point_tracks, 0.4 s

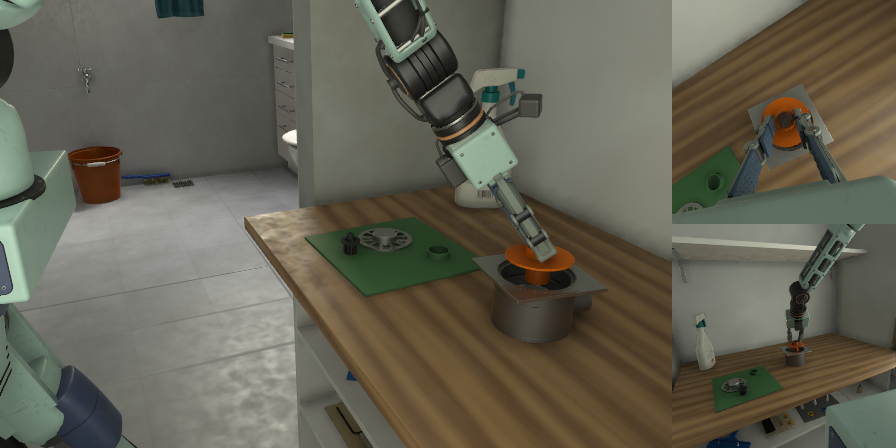R 263 18 804, 59 74 33, 4 38 -93, 34. Camera 449, -1 -93 -37
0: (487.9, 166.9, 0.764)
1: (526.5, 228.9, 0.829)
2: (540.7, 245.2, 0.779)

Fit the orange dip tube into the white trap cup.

0: (485.7, 178.7, 0.772)
1: (526.0, 240.4, 0.832)
2: (537.7, 254.5, 0.789)
